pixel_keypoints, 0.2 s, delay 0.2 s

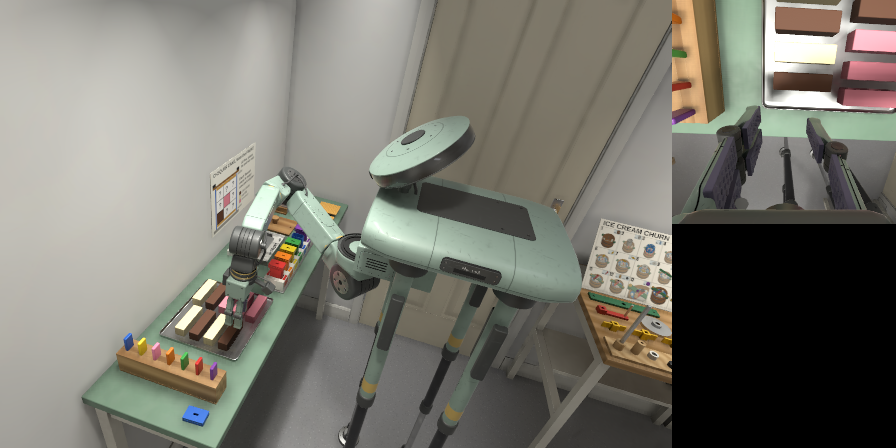R -264 242 1051, -22 81 55, 23 -50 83, 48. Base. Camera 947, 14 -84 -53

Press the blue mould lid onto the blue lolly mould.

R385624410377691411390660417 B500500500
